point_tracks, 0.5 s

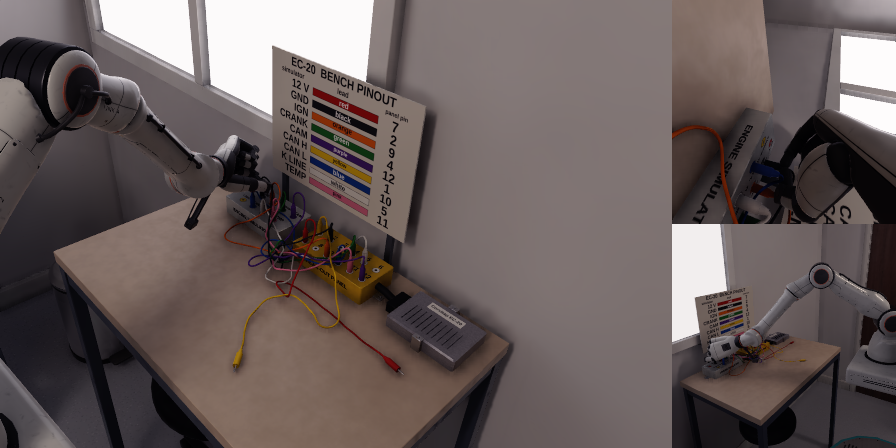R -171 -100 1353, 72 19 66, -50 -52 69, 0, tips 22 56 155, 26 77 157, 9 63 89, -14 59 80, -31 59 72. Base. Camera 778, 6 -82 -57
0: (222.3, 169.2, 1.273)
1: (266.4, 183.8, 1.346)
2: (263.0, 179.9, 1.360)
3: (0.022, 0.056, 0.155)
4: (0.026, 0.077, 0.157)
5: (0.009, 0.063, 0.089)
6: (-0.014, 0.059, 0.080)
7: (-0.031, 0.059, 0.072)
base: (0.000, 0.000, 0.000)

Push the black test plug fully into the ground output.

0: (222.3, 181.5, 1.287)
1: (265.7, 195.9, 1.359)
2: (262.4, 192.0, 1.373)
3: (0.029, 0.082, 0.140)
4: (0.032, 0.052, 0.141)
5: (0.009, 0.064, 0.089)
6: (-0.014, 0.062, 0.079)
7: (-0.031, 0.060, 0.072)
